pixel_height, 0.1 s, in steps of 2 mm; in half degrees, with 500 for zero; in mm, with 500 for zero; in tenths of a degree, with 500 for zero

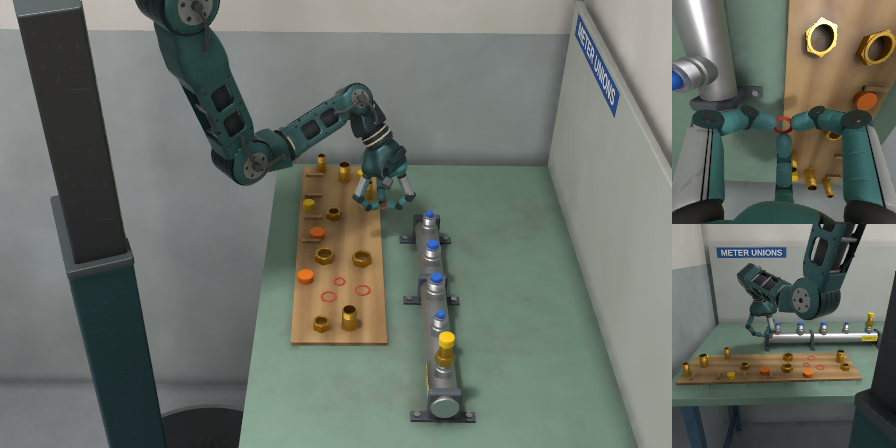R 96 1053 1477, 1 100 1, -88 0 47, 20, tips 0 -19 136, 15 9 136, -15 9 136. Base. Camera 1960, 0 60 80, 100 0 0

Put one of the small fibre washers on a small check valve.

R401198470500500500485t500502499i495497497m505497497 B500500500
